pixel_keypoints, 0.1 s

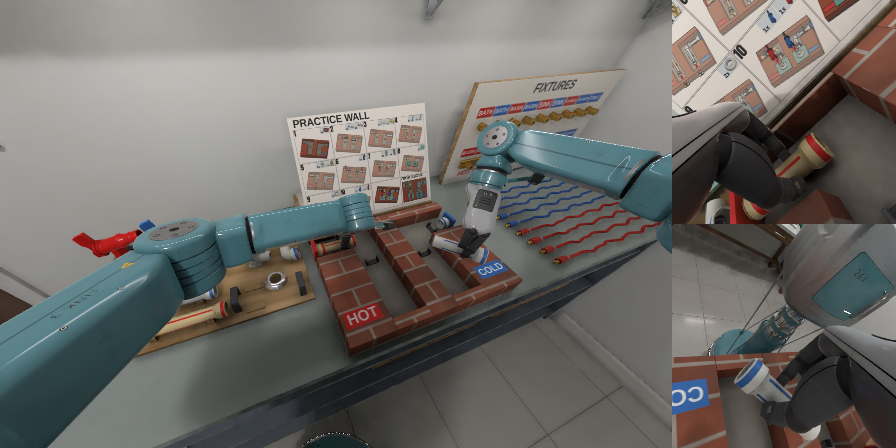R 286 53 497, 0 73 69, -49 60 -63, 12, tips 16 27 124, 16 64 125, 7 45 63. L 10 53 635, -3 73 68, 33 65 -68, 11, tips 15 -28 124, 15 -64 125, 7 -45 63. Base. Head 0 43. Camera 509, 0 -73 -68

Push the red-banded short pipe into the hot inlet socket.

R652471501628529493626539508t500510498i501491498m500500500 L503478500503530506501523494t501498500i500502499m500500500 B500500500
